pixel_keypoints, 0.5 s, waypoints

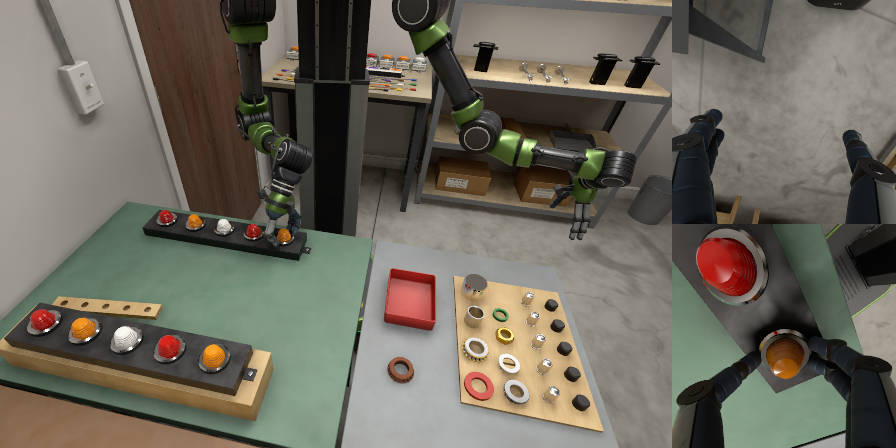R -149 33 1056, 0 77 64, 57 -53 63, 50, tips 0 -33 144, 12 34 146, -12 33 147. L 705 -15 1136, -3 76 65, -1 -65 76, 126, tips 0 75 145, 12 -74 147, -12 -74 147. Camera 761, 3 -76 -65

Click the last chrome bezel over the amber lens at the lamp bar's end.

R443459489437521487455499493t500497500i500501500m500503500 L744443500715470500738515500
